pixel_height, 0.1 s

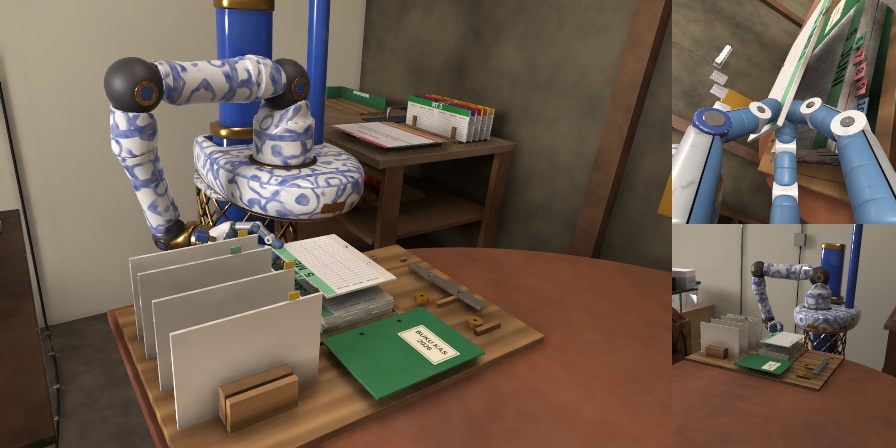R -89 438 881, 93 -8 -35, 7 100 -2, 0, tips 0 -11 146, 6 4 145, -4 4 145. Base. Camera 524, 2 39 92, 100 -6 0

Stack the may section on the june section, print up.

R276250086500500503525t500523484i474484477m526483476 B500500500
